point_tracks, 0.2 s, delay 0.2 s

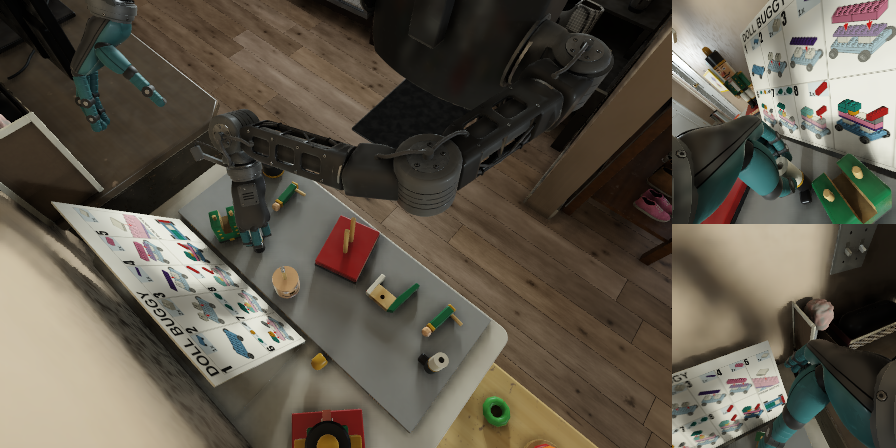R -340 -182 629, 33 81 48, -94 29 17, 96, tips 15 -12 123, 21 106 124, 4 106 125, -13 107 122. L -175 20 821, -1 51 86, -23 -84 49, 22, tips 15 -27 124, 24 -64 125, 6 -65 125, -10 -40 66. Base. Camera 817, 2 -48 -88
0: (77.7, 33.6, 0.571)
1: (156.9, 98.6, 0.619)
2: (96.0, 122.7, 0.638)
3: (0.015, -0.012, 0.123)
4: (0.021, 0.106, 0.124)
5: (0.004, 0.106, 0.125)
6: (-0.013, 0.107, 0.122)
10: (241.1, 201.1, 0.718)
11: (251.2, 224.1, 0.832)
12: (253.7, 241.0, 0.811)
13: (0.015, -0.027, 0.124)
14: (0.024, -0.064, 0.125)
15: (0.006, -0.065, 0.125)
16: (-0.010, -0.040, 0.066)
base: (0.000, 0.000, 0.000)

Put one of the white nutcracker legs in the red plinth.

0: (77.8, 33.6, 0.571)
1: (156.9, 98.5, 0.619)
2: (96.1, 122.7, 0.638)
10: (241.1, 201.0, 0.718)
11: (251.8, 227.3, 0.828)
12: (253.2, 237.4, 0.815)
13: (0.016, -0.039, 0.121)
14: (0.023, -0.060, 0.124)
15: (0.006, -0.059, 0.123)
16: (-0.010, -0.040, 0.063)
